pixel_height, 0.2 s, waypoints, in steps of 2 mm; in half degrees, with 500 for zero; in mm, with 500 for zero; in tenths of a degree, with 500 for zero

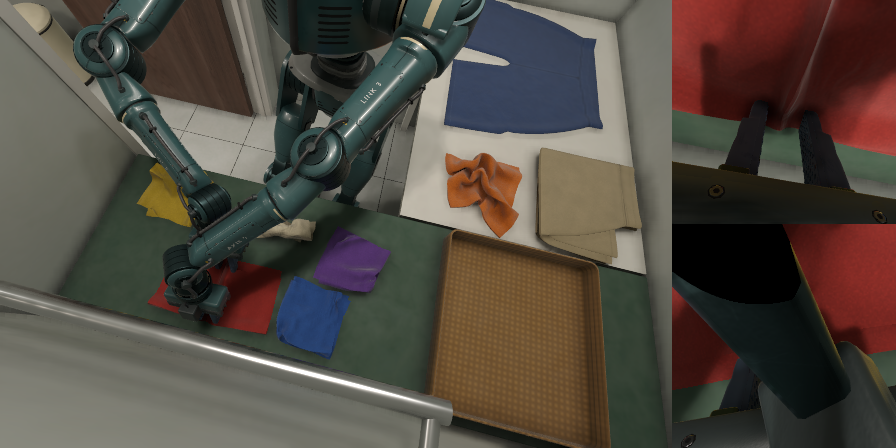R -229 734 170, -8 93 -35, -98 0 21, 27. L -255 734 54, -7 94 -33, 98 0 -21, 27. Base. Camera 1530, 4 93 36, 100 -5 0

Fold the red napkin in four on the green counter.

R226264396501500499497 L208315396500500499496 B500500500
